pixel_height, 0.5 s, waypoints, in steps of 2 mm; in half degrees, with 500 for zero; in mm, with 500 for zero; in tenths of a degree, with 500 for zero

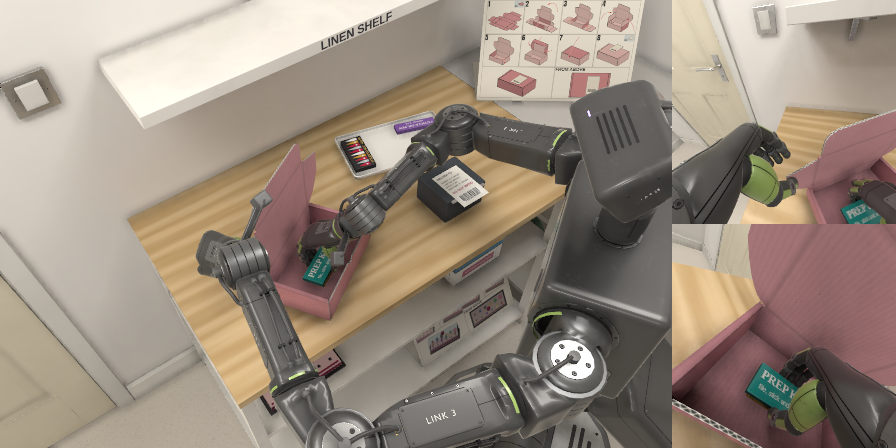R -91 1038 754, 1 100 0, -92 1 38, 45, tips 15 17 124, 21 77 125, 4 77 125, -12 77 122, -28 73 110. L -226 830 635, 20 86 46, 92 0 -40, 28, tips 15 -26 124, 21 -69 125, 4 -69 125, -13 -69 121, -27 -70 109. Base. Camera 1846, -4 77 64, 100 6 0

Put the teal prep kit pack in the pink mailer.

R320263404500500500516t500492500i500508500m500508500r500507500l500512500 L238251508500500500499t500500500m500500500l500500500 B500500500
